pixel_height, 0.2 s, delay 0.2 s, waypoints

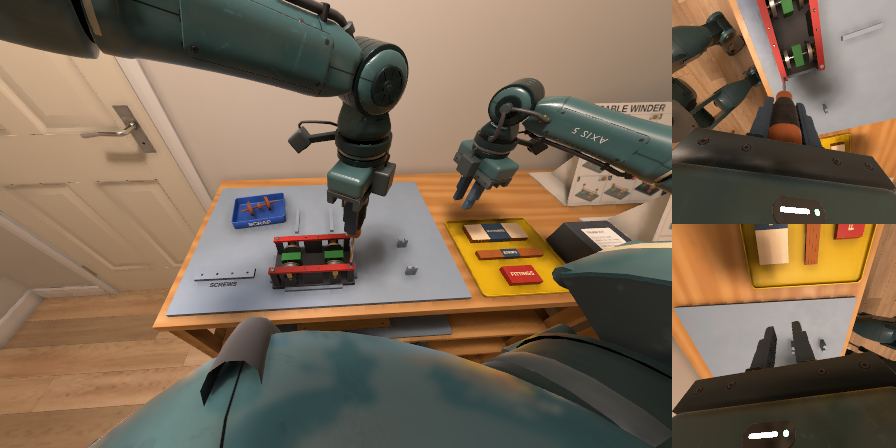R 297 341 397, 1 100 0, 23 0 -97, 23. L 33 274 266, 0 100 0, 45 0 89, 29. Base. Head -18 47. Camera 498, 0 73 68, 100 0 0

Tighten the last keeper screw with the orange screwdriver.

R462199157 L355219223500598499471 B499500500 E501500
